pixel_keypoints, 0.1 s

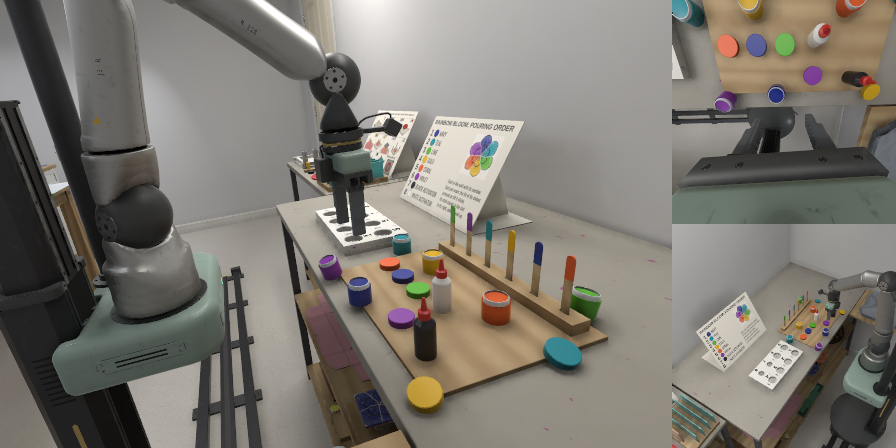R 24 -4 632, 12 94 33, 35 27 -90, 60. Base. Camera 383, -11 -94 -33

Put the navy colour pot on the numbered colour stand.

R506399512 B500500500
